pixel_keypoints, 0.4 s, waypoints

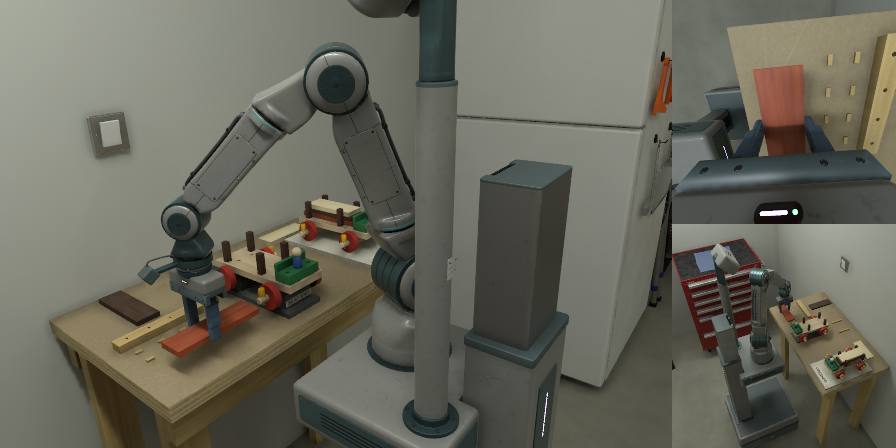R -251 197 984, 5 94 35, -77 -19 62, 55. Base. Camera 575, -5 -94 -35

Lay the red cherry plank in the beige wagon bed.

R368490516390579527362573504
